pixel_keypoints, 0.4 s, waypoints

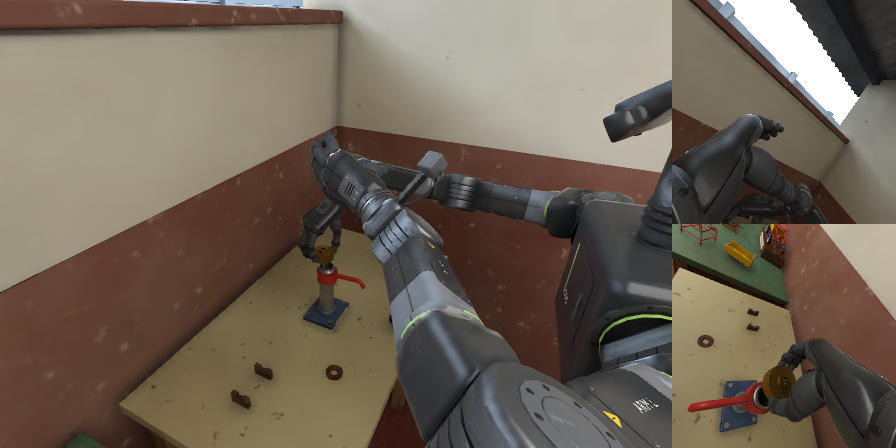R -33 71 935, -2 87 49, -84 26 -49, 44, tips 16 16 124, 24 75 125, 6 75 125, -10 42 56, -22 42 51. L 36 -120 641, 17 -46 87, 90 43 5, 96, tips 15 12 123, 21 -106 124, 4 -106 125, -13 -107 122, -28 -104 102. Base. Camera 724, 2 -87 -49

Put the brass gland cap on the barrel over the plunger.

R487482508494542503478550511t501527494i498486497m500487496r500500500l500500500 L510431500550416500489372500 B500500500
